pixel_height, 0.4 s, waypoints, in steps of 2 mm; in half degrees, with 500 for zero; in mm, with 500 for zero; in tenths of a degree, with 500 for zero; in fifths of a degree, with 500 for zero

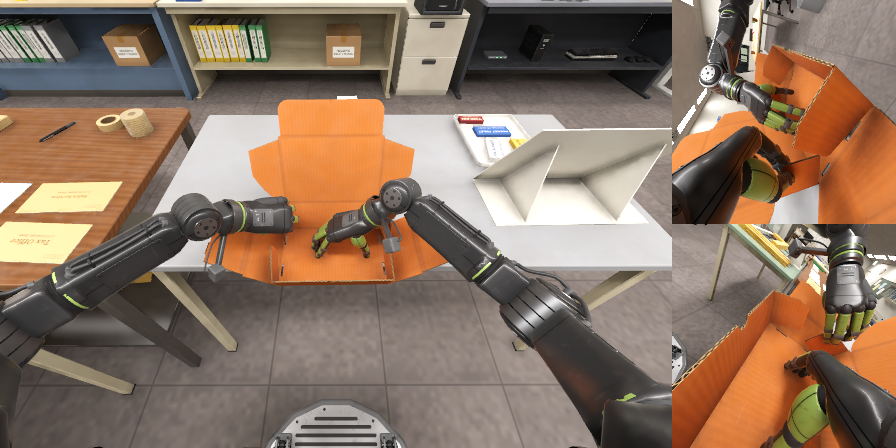R 13 571 387, -3 100 2, -100 -3 6, 96, tips 12 -13 122, 21 104 125, 2 109 125, -12 107 121, -28 104 102. L -125 509 434, 3 75 66, -100 3 1, 0, tips 16 -40 123, 21 -52 126, 6 -51 126, -13 -45 119, -28 -49 110. Base. Head 0 50. Camera 1365, 0 76 65, 100 0 0

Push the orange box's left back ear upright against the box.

R341256390498501499495t503505501i500501499m500487502r500500500l500500500 L282231414491499501501t504465479i498522489m499512494r500498503 B500500500 E501500
